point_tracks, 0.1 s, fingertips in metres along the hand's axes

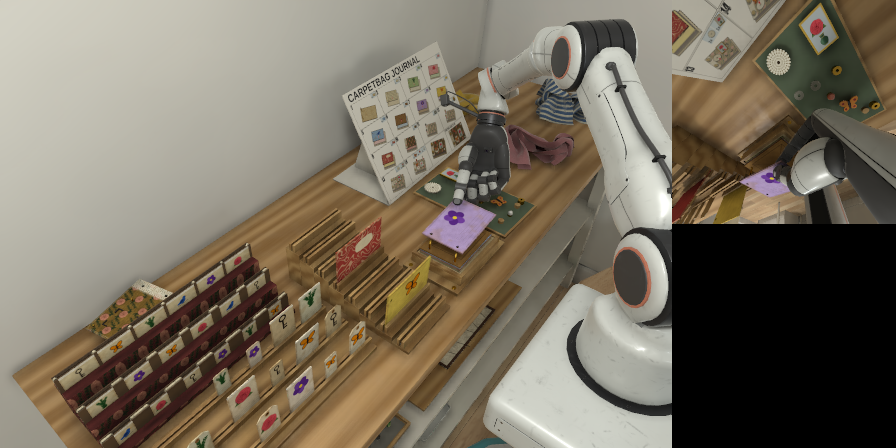R 279 -51 1177, -44 75 -49, 27 64 72, 0, tips 21 56 176, 24 73 178, 9 64 89, -14 61 80, -31 59 72. Base. Camera 1634, -3 -76 -65
0: (474.7, 163.9, 1.236)
1: (457.7, 197.6, 1.170)
2: (458.6, 203.5, 1.184)
3 thumb: (0.021, 0.056, 0.176)
4 index: (0.024, 0.073, 0.178)
5 middle: (0.009, 0.064, 0.089)
6 ring: (-0.014, 0.061, 0.080)
7 little: (-0.031, 0.059, 0.072)
base: (0.000, 0.000, 0.000)

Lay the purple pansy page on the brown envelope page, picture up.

0: (473.9, 165.9, 1.240)
1: (457.0, 199.6, 1.173)
2: (458.0, 205.5, 1.187)
3 thumb: (0.025, 0.089, 0.161)
4 index: (0.030, 0.041, 0.162)
6 ring: (-0.015, 0.060, 0.080)
